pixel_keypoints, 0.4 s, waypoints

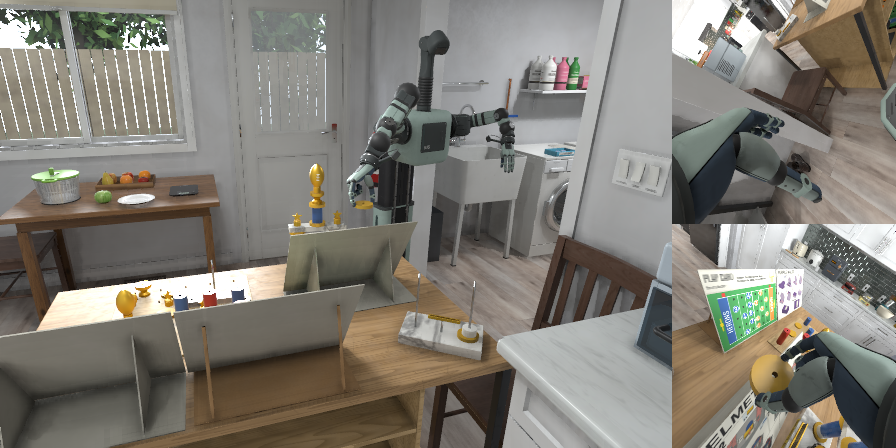R 80 -66 1307, 14 99 1, -89 14 -43, 34, tips 13 6 105, 13 68 105, 5 37 53, -8 35 47. L 809 -269 2089, 0 94 34, 12 -34 93, 81, tips 13 10 103, 18 -89 104, 3 -90 105, -11 -90 102. Base. Camera 1507, 1 -94 -34

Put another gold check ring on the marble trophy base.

R517407501529466498518468504t501513499i501487498m500500501r500500500 L668377500662411500667418500 B519503498
